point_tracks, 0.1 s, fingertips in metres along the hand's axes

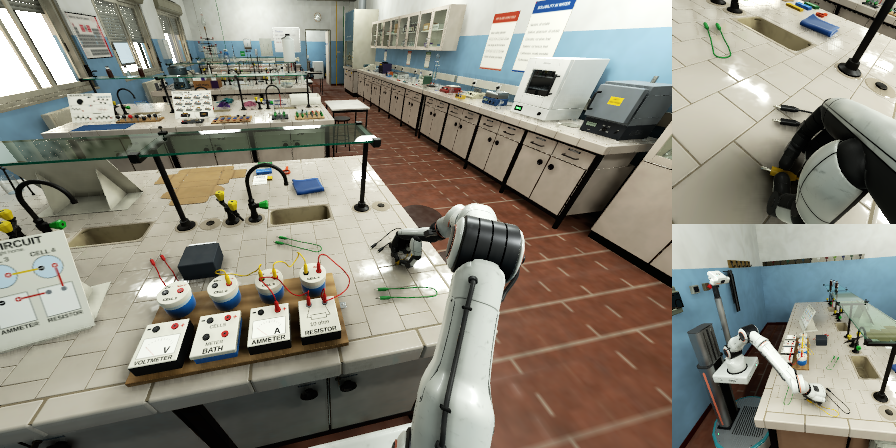R 247 153 984, -27 88 38, -50 -47 73, 0, tips 25 50 154, 27 76 156, 9 64 89, -14 61 79, -31 59 72. Base. Camera 1599, 0 -81 -59
0: (409.1, 235.5, 0.938)
1: (399.3, 263.3, 0.976)
2: (395.8, 260.3, 0.991)
3 thumb: (0.025, 0.050, 0.154)
4 index: (0.027, 0.076, 0.156)
5 middle: (0.009, 0.064, 0.089)
6 ring: (-0.014, 0.061, 0.079)
7 little: (-0.031, 0.059, 0.072)
base: (0.000, 0.000, 0.000)

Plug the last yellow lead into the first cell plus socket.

0: (409.6, 233.3, 0.933)
1: (399.8, 261.3, 0.971)
2: (396.3, 258.4, 0.986)
3 thumb: (0.025, 0.056, 0.151)
4 index: (0.027, 0.070, 0.153)
5 middle: (0.009, 0.064, 0.090)
6 ring: (-0.015, 0.061, 0.079)
7 little: (-0.030, 0.059, 0.073)
